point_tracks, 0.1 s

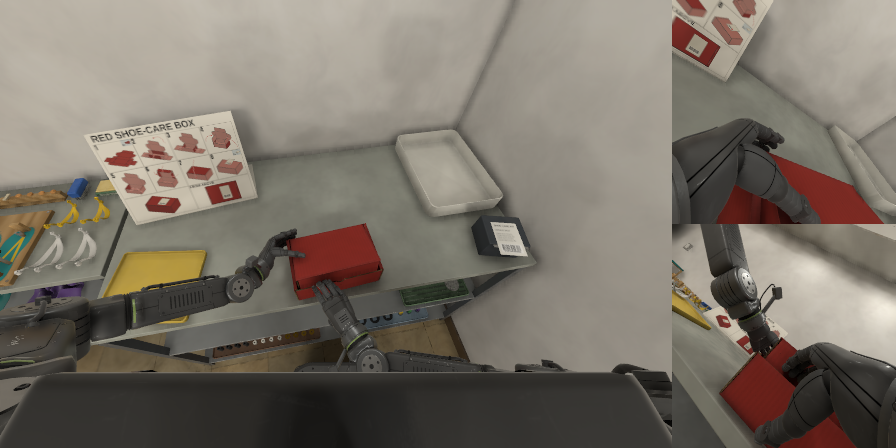R -35 200 641, -39 -10 92, -38 -89 -26, 70, tips 13 -2 104, 17 80 105, 3 80 105, -11 80 102, -23 80 90. L -110 55 701, 93 -15 35, 36 65 -67, 81, tips 15 11 103, 18 -88 105, 3 -90 105, -10 -90 102, -25 -88 86. Base. Head 0 56. Camera 713, 0 -56 -83
0: (340.3, 320.5, 0.532)
1: (328.3, 312.8, 0.653)
2: (314.7, 285.3, 0.630)
3: (0.013, -0.002, 0.104)
4: (0.017, 0.080, 0.105)
5: (0.003, 0.080, 0.105)
6: (-0.011, 0.080, 0.102)
7: (-0.023, 0.080, 0.090)
10: (253.0, 250.2, 0.659)
11: (301.2, 255.1, 0.667)
12: (292.3, 230.5, 0.734)
13: (0.015, 0.011, 0.103)
14: (0.018, -0.088, 0.105)
15: (0.003, -0.090, 0.105)
16: (-0.010, -0.090, 0.102)
17: (-0.025, -0.088, 0.086)
base: (0.000, 0.000, 0.000)
head: (-0.001, 0.977)

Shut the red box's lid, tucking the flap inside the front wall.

0: (347.3, 328.0, 0.509)
1: (334.0, 318.3, 0.631)
2: (320.7, 289.8, 0.608)
4: (0.017, 0.081, 0.105)
5: (0.004, 0.080, 0.105)
6: (-0.012, 0.086, 0.102)
7: (-0.023, 0.081, 0.090)
10: (254.8, 253.4, 0.664)
11: (302.8, 257.5, 0.675)
12: (293.0, 231.7, 0.738)
13: (0.008, 0.011, 0.103)
14: (0.018, -0.089, 0.104)
15: (0.004, -0.090, 0.105)
16: (-0.011, -0.090, 0.102)
17: (-0.027, -0.086, 0.086)
head: (0.002, 0.976)
